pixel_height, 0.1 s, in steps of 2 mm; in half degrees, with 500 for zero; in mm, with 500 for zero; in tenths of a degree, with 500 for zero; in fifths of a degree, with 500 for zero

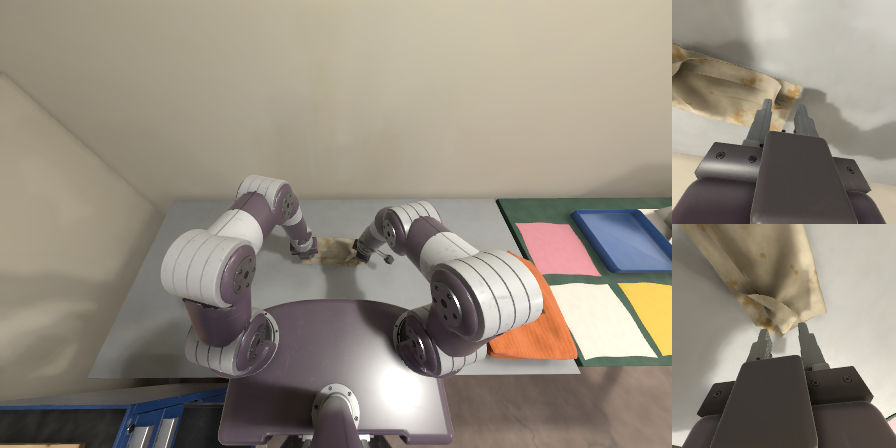R 106 820 386, -1 97 24, 37 -22 90, 40. L -115 822 384, 0 99 14, -100 1 -8, 34. Base. Head 0 57. Camera 1686, 0 84 54, 100 0 0

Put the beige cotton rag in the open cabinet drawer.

R362250442492506500500 L304251440496489499500 B500500500
